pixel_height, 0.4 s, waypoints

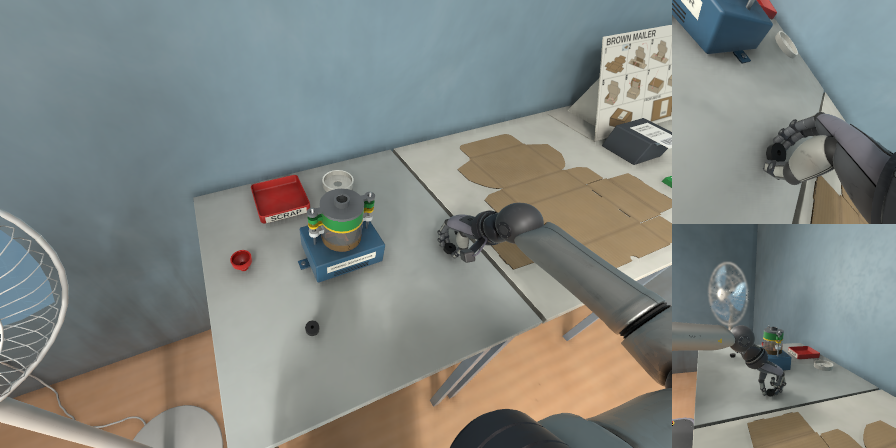R 258 567 444, 0 100 1, -37 -1 93, 22, tips 13 21 105, 21 55 105, 5 56 105, -9 37 47. Base. Head -22 48. Camera 581, 0 74 67, 100 0 0

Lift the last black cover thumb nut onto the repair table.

R449246014500500500519t501491500i500511500m500510500r501498505 B500500500 E501500
